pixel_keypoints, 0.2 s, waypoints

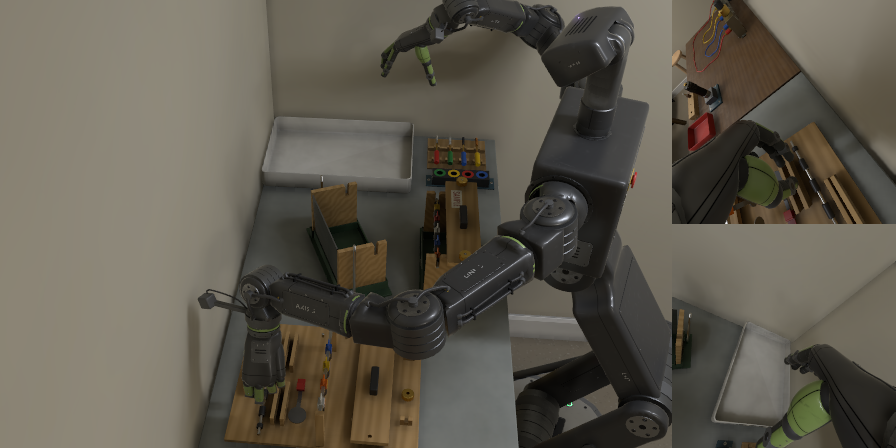R 170 -345 1972, 1 74 67, -92 -25 30, 96, tips 15 -12 123, 21 106 124, 4 106 125, -13 107 122, -28 104 102. L -145 301 1598, 3 52 85, 6 -85 52, 19, tips 15 -30 124, 24 -64 126, 7 -64 125, -10 -40 66, -22 -39 59. Base. Camera 1390, -1 -74 -67

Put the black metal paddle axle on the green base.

R574210500595286500548271500 L418712512425735510423760512t500500500i500500500m500499500r500500500l500500500 B500500500
